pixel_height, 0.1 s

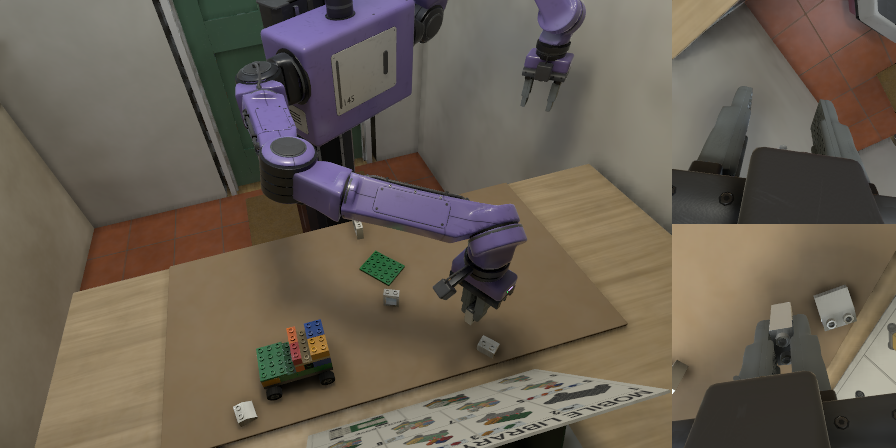R 189 677 420, 0 100 0, 67 0 -74, 15. L 449 579 943, 0 100 0, -85 0 53, 48. Base. Camera 754, -7 71 70, 100 10 0

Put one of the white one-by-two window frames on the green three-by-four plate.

R454297128500507500485 L536101176 B500500500
